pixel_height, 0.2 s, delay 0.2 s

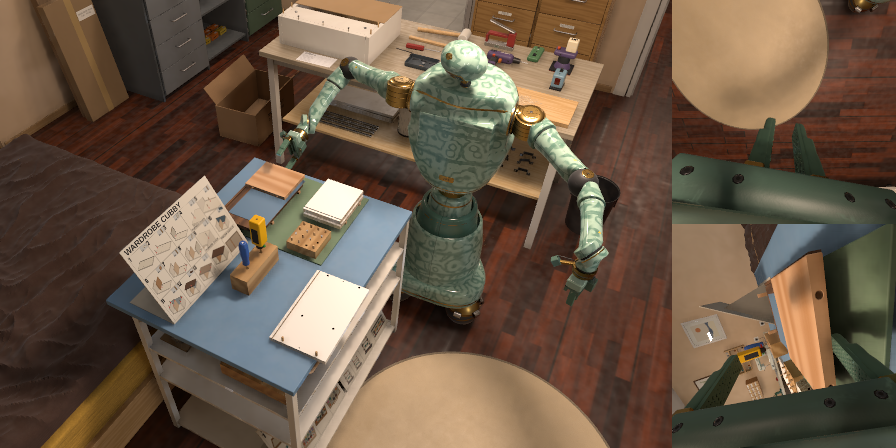R -214 1468 1907, -46 30 -83, 14 95 27, 110. L 743 1455 1189, 1 100 0, 67 -1 74, 22. Base. Camera 1562, 0 69 72, 100 0 0

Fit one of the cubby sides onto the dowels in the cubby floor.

R282163086513500493500 L571298107 B500500500
